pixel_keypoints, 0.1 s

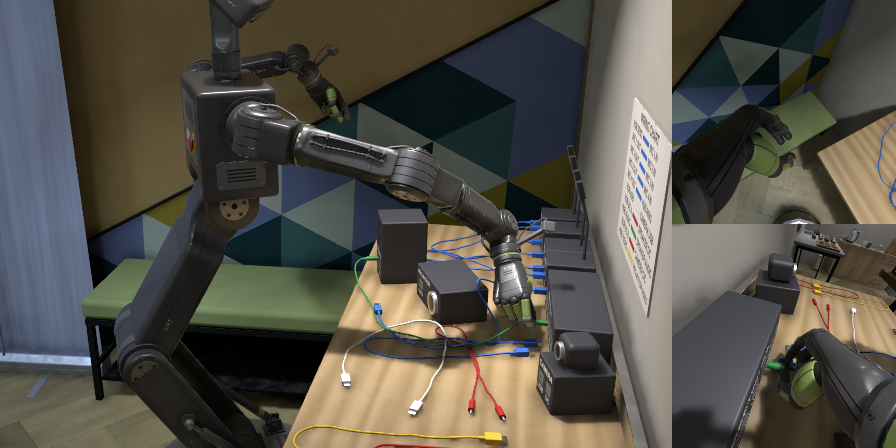R 412 211 1615, 40 90 17, -31 31 -90, 0, tips 16 39 106, 18 58 108, 7 45 63, -10 43 56, -22 42 51. L 20 -303 2256, 42 91 -4, -33 11 -94, 20, tips 15 -29 124, 23 -64 125, 6 -64 125, -10 -40 66, -21 -39 59. Base. Camera 794, 0 -94 -35

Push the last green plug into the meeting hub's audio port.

R677573499698645501697653497t504511494i503488493m500500500r500501500l500500500 L489288500504343498509343502i500500500m500500500r500500500l501500499 B500500500
